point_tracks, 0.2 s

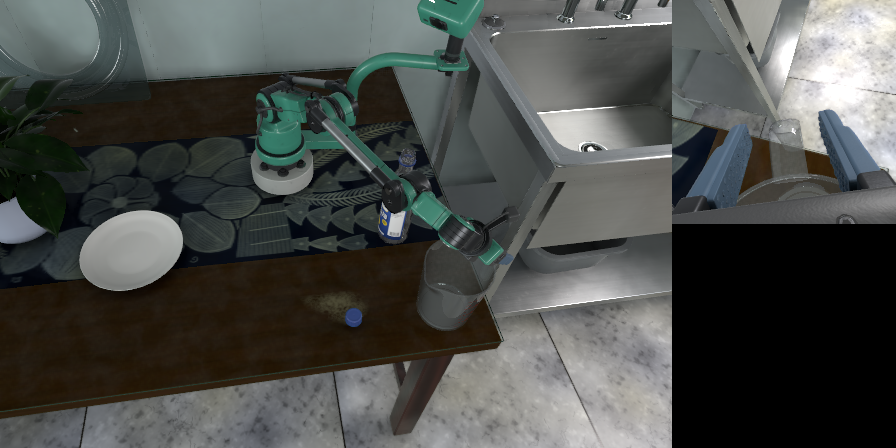R 279 41 821, 58 16 80, 52 68 -52, 47. Camera 800, 3 -63 -78
0: (469.8, 236.7, 0.726)
1: (480.9, 233.2, 0.839)
2: (507.6, 260.0, 0.804)

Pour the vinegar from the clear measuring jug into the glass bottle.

0: (473.6, 238.2, 0.739)
1: (484.1, 234.6, 0.852)
2: (510.4, 261.0, 0.817)
